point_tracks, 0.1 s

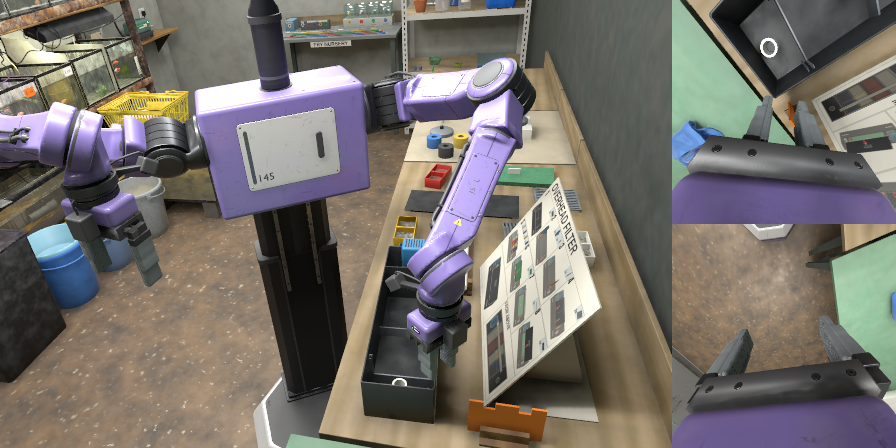R -316 66 732, 10 84 53, 90 15 -40, 94. L 172 234 818, 10 84 53, 83 -36 42, 33. Base. Camera 791, -10 -84 -53
0: (95.9, 197.7, 0.668)
1: (97.9, 260.4, 0.755)
2: (153.3, 274.3, 0.709)
10: (438.3, 309.0, 0.754)
11: (448.8, 354.9, 0.829)
12: (425.5, 370.1, 0.807)
base: (0.000, 0.000, 0.000)

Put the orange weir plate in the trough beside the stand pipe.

0: (96.0, 197.5, 0.668)
1: (98.0, 260.3, 0.755)
2: (153.4, 274.2, 0.709)
10: (460.4, 315.0, 0.740)
11: (466.3, 359.4, 0.819)
12: (448.5, 378.8, 0.789)
